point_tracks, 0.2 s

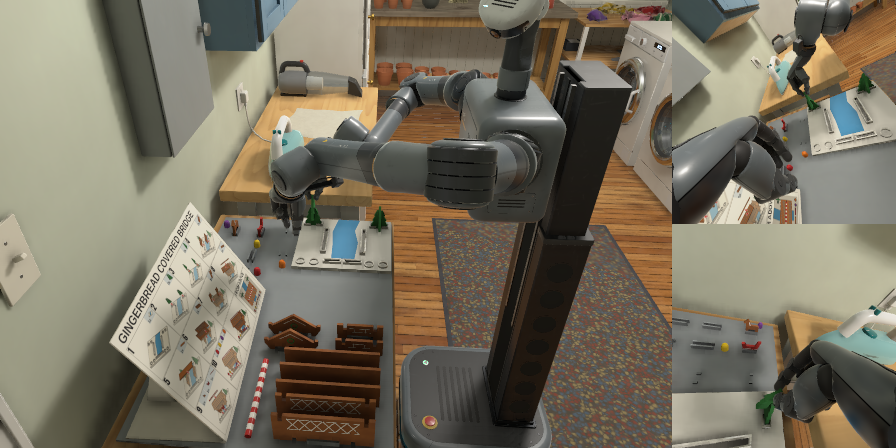R -66 -85 1434, -6 94 33, -83 -23 50, 0, tips 17 37 123, 24 54 124, 6 45 63, -14 43 56. L -96 2 1118, 2 82 57, 34 53 -78, 18, tips 17 -29 124, 25 -64 125, 6 -64 124, -13 -40 67. Base. Camera 1638, -1 -83 -56
0: (314.2, 153.2, 1.395)
1: (315.1, 194.5, 1.429)
2: (309.5, 193.2, 1.439)
3: (0.017, 0.037, 0.123)
4: (0.024, 0.054, 0.124)
5: (0.006, 0.045, 0.063)
6: (-0.014, 0.043, 0.056)
10: (289.0, 177.8, 1.050)
11: (295.0, 228.6, 1.103)
12: (290.3, 219.6, 1.133)
13: (0.017, -0.029, 0.124)
14: (0.025, -0.064, 0.125)
15: (0.006, -0.064, 0.124)
16: (-0.013, -0.040, 0.067)
base: (0.000, 0.000, 0.000)

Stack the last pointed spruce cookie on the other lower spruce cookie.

0: (314.0, 154.8, 1.398)
1: (314.8, 196.1, 1.433)
2: (309.3, 194.7, 1.443)
3: (0.019, 0.046, 0.121)
4: (0.023, 0.046, 0.121)
6: (-0.013, 0.043, 0.056)
10: (288.9, 177.9, 1.050)
11: (294.9, 228.7, 1.103)
12: (290.3, 219.7, 1.133)
13: (0.017, -0.030, 0.123)
16: (-0.013, -0.039, 0.067)
